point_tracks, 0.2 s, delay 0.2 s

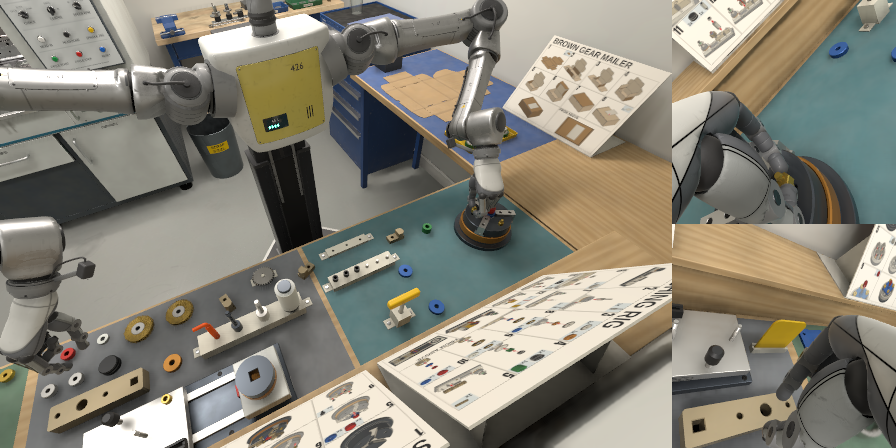R -495 245 575, 7 66 75, -28 73 -62, 10, tips 16 33 135, 17 71 136, 7 47 81, -11 43 71. L 392 -39 867, 5 68 73, -6 -73 68, 2, tips 18 -39 121, 19 -66 123, 7 -48 70, -11 -45 62. Camera 732, -6 -66 -75
0: (18.5, 327.4, 0.485)
1: (78.9, 345.0, 0.585)
2: (65.9, 361.0, 0.566)
3: (0.016, 0.033, 0.135)
4: (0.017, 0.071, 0.136)
5: (0.007, 0.047, 0.081)
6: (-0.011, 0.043, 0.071)
10: (486.0, 175.8, 0.779)
11: (471.6, 206.8, 0.874)
12: (474.4, 212.2, 0.859)
13: (0.018, -0.039, 0.121)
14: (0.019, -0.066, 0.123)
15: (0.007, -0.048, 0.070)
16: (-0.011, -0.045, 0.062)

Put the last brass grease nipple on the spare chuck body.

0: (18.6, 327.3, 0.485)
1: (79.0, 344.8, 0.585)
2: (65.8, 361.0, 0.566)
4: (0.017, 0.072, 0.136)
10: (484.8, 176.9, 0.785)
11: (471.2, 208.2, 0.878)
12: (473.8, 213.0, 0.864)
13: (0.017, -0.041, 0.120)
14: (0.019, -0.063, 0.122)
